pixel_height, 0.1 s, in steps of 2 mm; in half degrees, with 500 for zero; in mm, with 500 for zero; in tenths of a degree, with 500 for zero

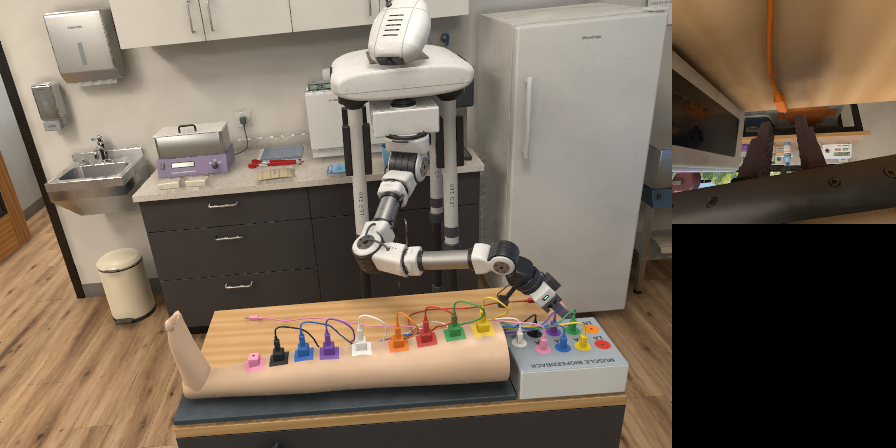R 488 810 1118, 68 73 -11, -1 15 99, 25. Base. Camera 1712, -4 42 91, 100 9 0

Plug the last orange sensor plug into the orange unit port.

R566316449500501500500
